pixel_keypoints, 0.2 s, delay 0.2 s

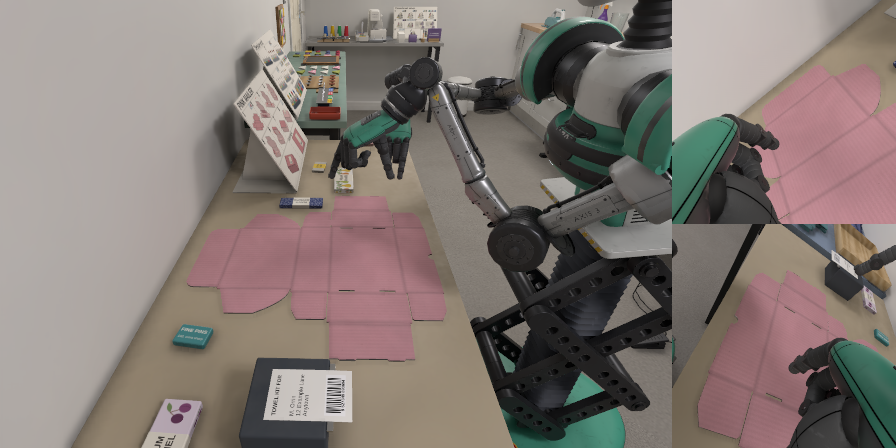R 165 -148 1003, 4 86 50, -18 50 -85, 72, tips 15 -12 123, 15 105 124, 6 43 75, -10 40 66, -21 39 60. L 50 -101 789, 0 84 55, 100 1 -2, 72, tips 15 12 123, 15 -105 124, 6 -43 75, -10 -40 67, -21 -39 60. Base. Camera 560, 0 -84 -55

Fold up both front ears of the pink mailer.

R572350507566414502572431488t500500500i500500501m500500500r500500500l500500500 L526335500548424500500423500t500500500i500500500m500500500r500500500l500500500 B500500500
